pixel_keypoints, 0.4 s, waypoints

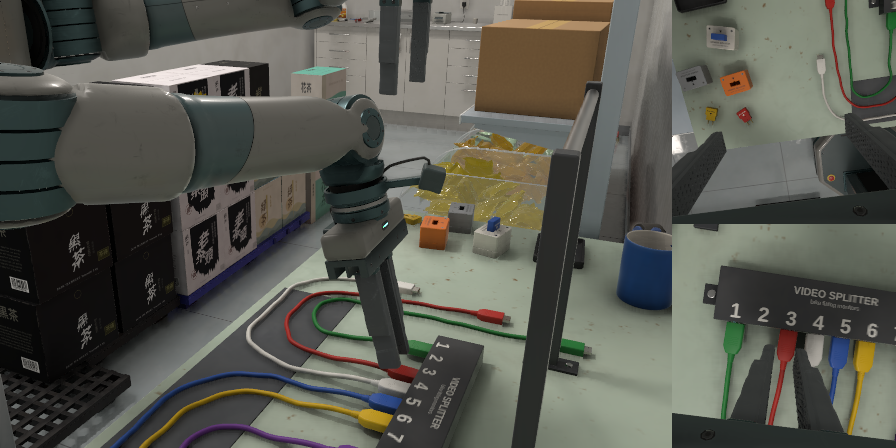R 66 146 725, 23 94 25, -41 33 -85, 21. L 102 -216 941, -1 93 36, -41 32 -85, 128. Camera 1256, 1 -93 -36

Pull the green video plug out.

R540511552566636552554663547 L571159501550295501581276501
